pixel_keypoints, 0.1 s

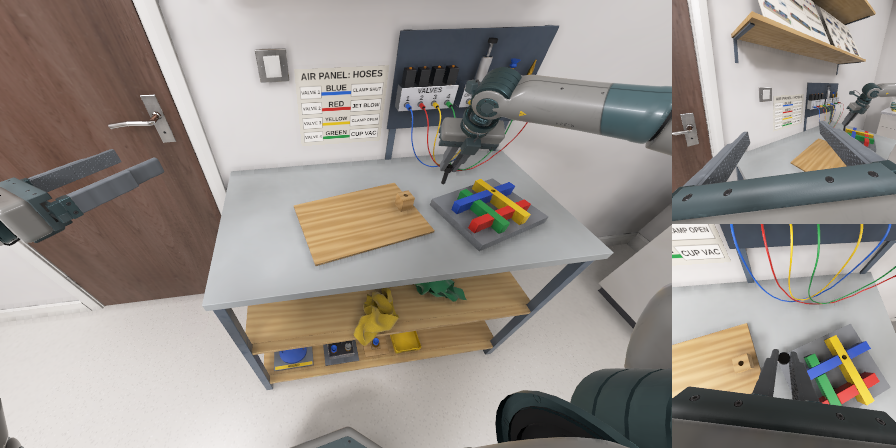R 315 -162 758, 5 32 95, 99 10 -9, 20. L -339 -101 448, 50 -56 66, 86 22 -47, 128. Base. Camera 582, 0 -70 -71

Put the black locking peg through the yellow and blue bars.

R655371506633410504640412504 L207462500319416500274400500 B500500500
